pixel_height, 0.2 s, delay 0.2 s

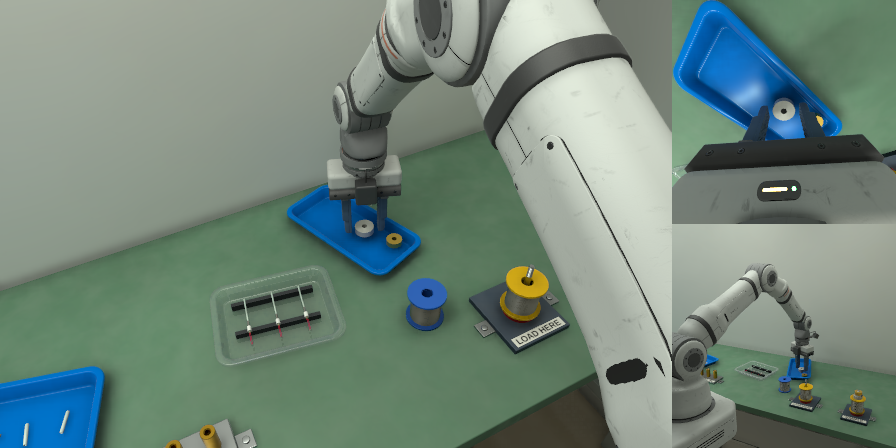R 19 577 626, 0 100 0, 100 0 5, 43. Base. Camera 608, -3 68 74, 100 5 0

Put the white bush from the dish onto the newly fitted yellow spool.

R363224026500500500482 B500500500
